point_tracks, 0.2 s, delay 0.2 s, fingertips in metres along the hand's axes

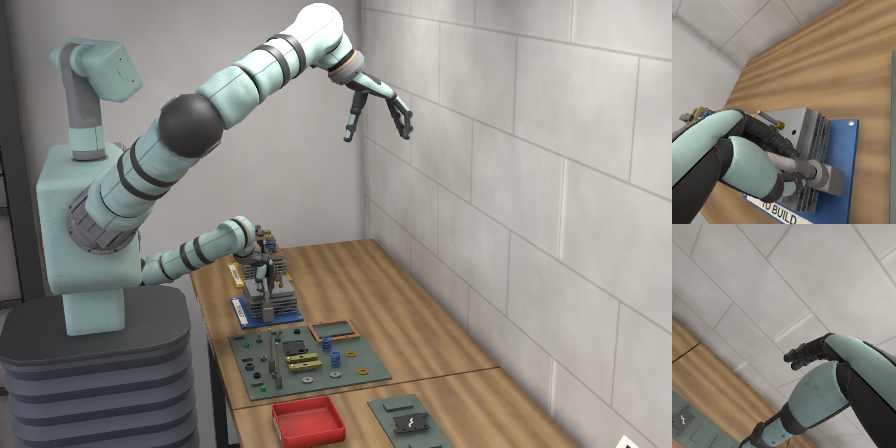R 69 -153 1433, 3 95 31, 97 -10 22, 81, tips 13 -10 103, 18 89 104, 3 90 105. L -177 166 2093, 3 95 30, -42 29 -86, 10, tips 13 -26 104, 20 -51 105, 6 -47 105. Base. Camera 1756, -3 -95 -30
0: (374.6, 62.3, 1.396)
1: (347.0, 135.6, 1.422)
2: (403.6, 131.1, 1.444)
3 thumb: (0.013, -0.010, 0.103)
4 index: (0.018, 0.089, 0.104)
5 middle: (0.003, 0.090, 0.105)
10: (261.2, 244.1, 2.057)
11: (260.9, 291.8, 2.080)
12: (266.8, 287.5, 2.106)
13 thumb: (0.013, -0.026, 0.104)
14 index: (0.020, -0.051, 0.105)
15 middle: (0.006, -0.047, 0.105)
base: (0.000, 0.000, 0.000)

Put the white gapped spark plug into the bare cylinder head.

0: (374.3, 62.4, 1.396)
1: (346.8, 135.7, 1.422)
2: (403.4, 131.2, 1.444)
10: (261.4, 247.9, 2.061)
11: (262.0, 294.7, 2.089)
12: (266.0, 291.8, 2.106)
13 thumb: (0.014, -0.039, 0.100)
14 index: (0.019, -0.044, 0.103)
15 middle: (0.005, -0.041, 0.102)
